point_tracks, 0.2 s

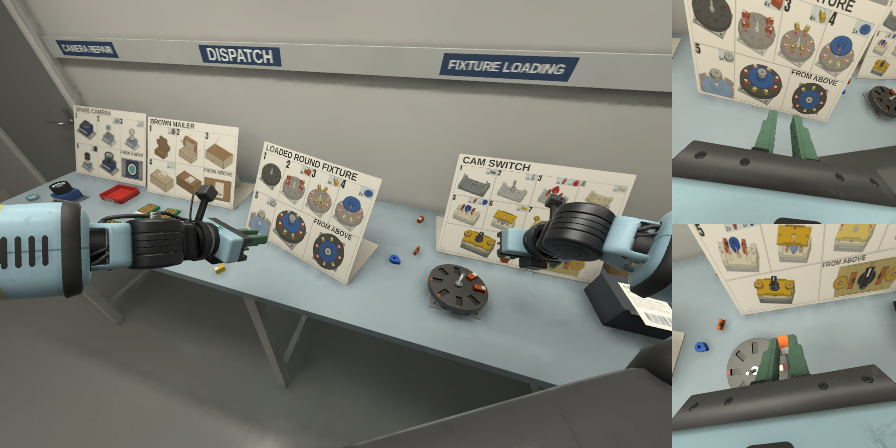R 402 69 582, 14 27 95, 97 14 -18, 13. L -176 28 558, 45 0 89, 83 36 -42, 20. Base. Head -12 40. Camera 574, 0 -77 -64
0: (539.7, 242.2, 0.468)
1: (498.9, 251.3, 0.585)
2: (514.4, 253.5, 0.579)
10: (208.0, 238.7, 0.451)
11: (262.8, 239.0, 0.550)
12: (250.3, 232.2, 0.567)
base: (0.000, 0.000, 0.000)
head: (-0.210, 0.696)

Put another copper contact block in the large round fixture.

0: (540.1, 242.2, 0.468)
1: (502.1, 251.7, 0.584)
2: (511.6, 253.1, 0.580)
10: (208.1, 238.7, 0.451)
11: (263.0, 239.0, 0.550)
12: (250.4, 232.2, 0.566)
base: (0.019, 0.031, 0.000)
head: (-0.209, 0.697)
